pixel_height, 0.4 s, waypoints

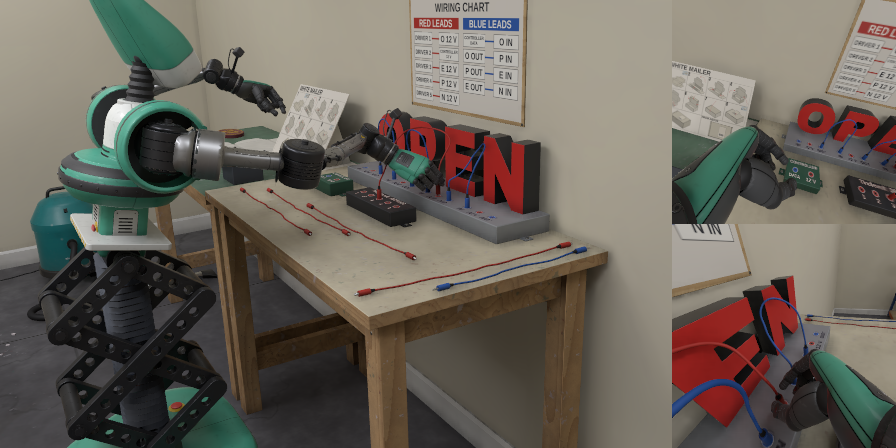R 236 492 1817, 57 71 41, 58 0 -81, 8, tips 15 30 124, 15 64 125, 6 43 73, -10 41 65, -22 39 59. L -192 325 2112, 58 71 -40, -57 -1 -83, 11, tips 15 -29 124, 15 -65 125, 6 -43 74, -10 -40 66, -21 -39 60. Base. Camera 578, -2 31 95, 100 6 0

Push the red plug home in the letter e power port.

R436181085500500500493t500505500i501494500m500501501r500500502l501500501 L277110253500500500501t500500500i500500500m500500500r500499500l500500500 B500500500
